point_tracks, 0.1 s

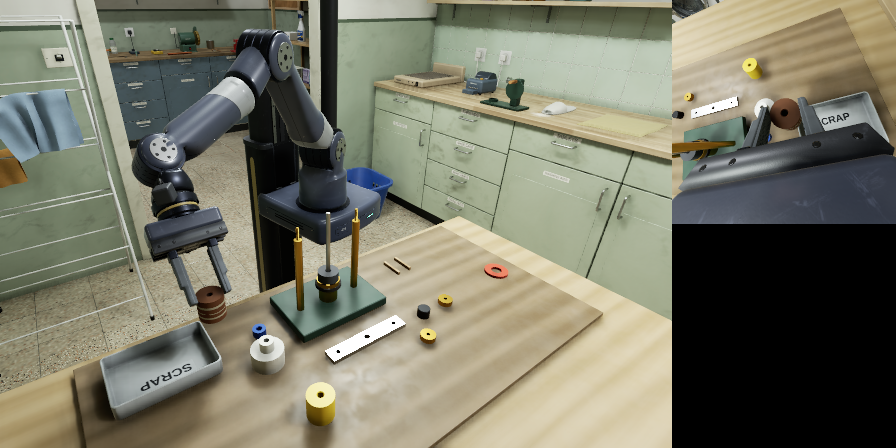R -191 101 615, 40 90 -15, -82 28 -51, 41. Base. Camera 1360, 1 -88 -48
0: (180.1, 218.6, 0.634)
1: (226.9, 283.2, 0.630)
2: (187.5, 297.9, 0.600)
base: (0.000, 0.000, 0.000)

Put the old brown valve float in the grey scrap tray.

0: (164.7, 241.8, 0.633)
1: (209.3, 307.6, 0.627)
2: (172.9, 321.8, 0.600)
